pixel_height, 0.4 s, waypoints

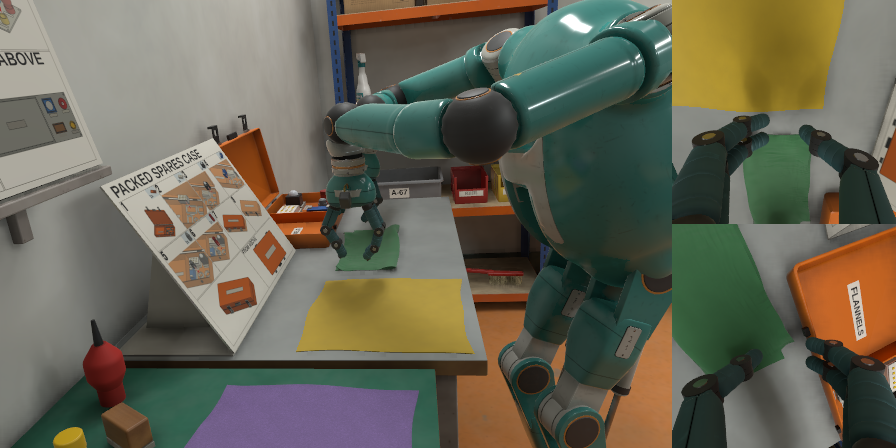R 8 342 1172, -25 97 4, -87 -24 43, 47, tips 0 -32 146, 12 32 147, -12 32 147. L 5 341 915, -1 100 0, -98 -1 20, 32, tips 0 25 145, 12 -24 146, -12 -24 146. Base. Camera 400, -3 30 95, 100 9 0

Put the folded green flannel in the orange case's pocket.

R359213050487549491501t500500500i500501500m500500500 L390265061500499499501t500500500i500500500m500500500 B500500500
